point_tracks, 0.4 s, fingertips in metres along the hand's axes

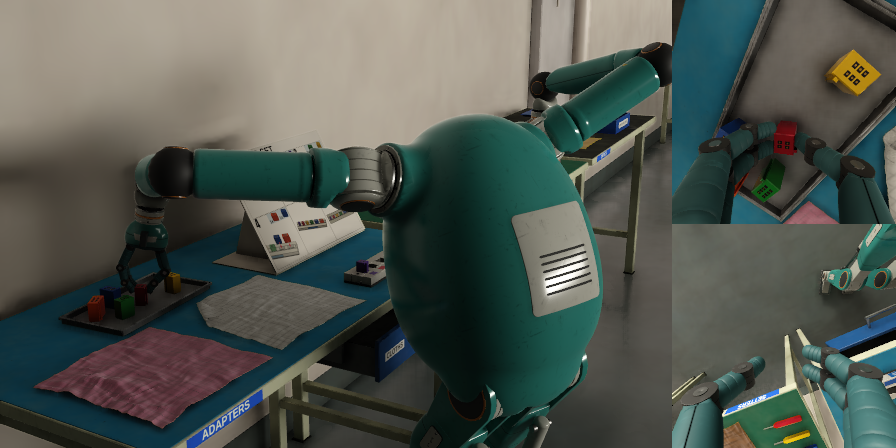R 509 -106 2147, 2 96 27, -80 18 -57, 40, tips 0 -29 145, 12 28 146, -12 28 146. L -421 132 1862, -17 95 27, 99 16 5, 18, tips 0 19 145, 12 -16 146, -12 -16 146. Base. Camera 1481, -2 -96 -28
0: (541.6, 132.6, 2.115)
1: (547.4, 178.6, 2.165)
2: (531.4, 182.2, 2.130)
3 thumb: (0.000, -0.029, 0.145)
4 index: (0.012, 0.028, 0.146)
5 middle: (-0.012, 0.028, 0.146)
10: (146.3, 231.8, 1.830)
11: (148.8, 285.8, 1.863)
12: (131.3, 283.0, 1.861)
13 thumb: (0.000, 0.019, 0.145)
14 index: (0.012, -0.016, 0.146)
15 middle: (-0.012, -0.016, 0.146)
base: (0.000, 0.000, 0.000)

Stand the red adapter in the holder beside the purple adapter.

10: (144.7, 212.9, 1.819)
11: (143.8, 267.0, 1.852)
12: (133.1, 265.3, 1.850)
13 thumb: (0.000, 0.011, 0.142)
14 index: (0.012, -0.012, 0.145)
15 middle: (-0.012, -0.011, 0.145)
